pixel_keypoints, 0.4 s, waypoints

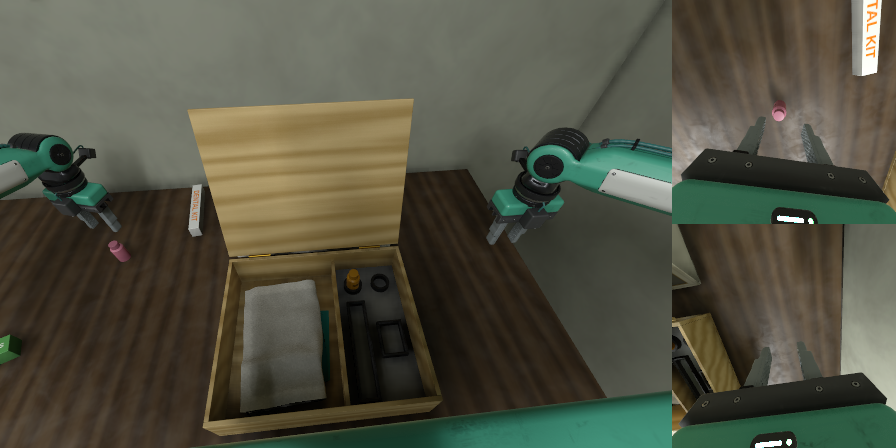R 355 27 646, 0 66 75, 99 -8 8, 38. L -565 0 739, 0 66 75, 98 14 -11, 53. Base. Head -6 49. Camera 686, 0 -66 -75

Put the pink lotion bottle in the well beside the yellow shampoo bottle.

R692456499652519500677515499 L256491591295539581270533580 B500500500
